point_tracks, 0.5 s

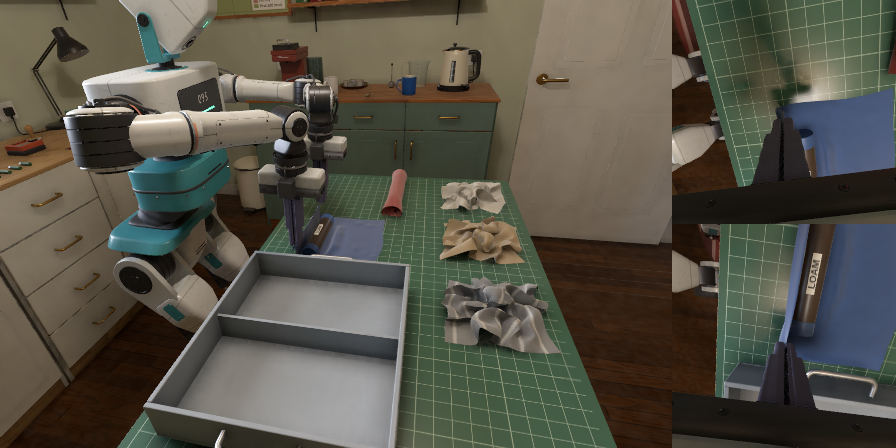R -89 34 826, 0 86 51, 97 11 -19, 2. L -40 -74 1008, 0 86 51, 97 12 -19, 2. Base. Camera 508, -5 -86 -50
0: (291.9, 189.6, 0.764)
1: (290.5, 237.6, 0.828)
2: (299.9, 238.7, 0.824)
10: (319.5, 153.9, 0.947)
11: (324.3, 196.2, 1.006)
12: (316.5, 195.4, 1.010)
base: (0.000, 0.000, 0.000)

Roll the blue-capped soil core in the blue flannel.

0: (314.7, 195.1, 0.758)
1: (306.1, 241.7, 0.823)
2: (316.3, 243.9, 0.820)
10: (337.7, 157.9, 0.941)
11: (337.7, 200.0, 1.002)
12: (329.3, 198.4, 1.006)
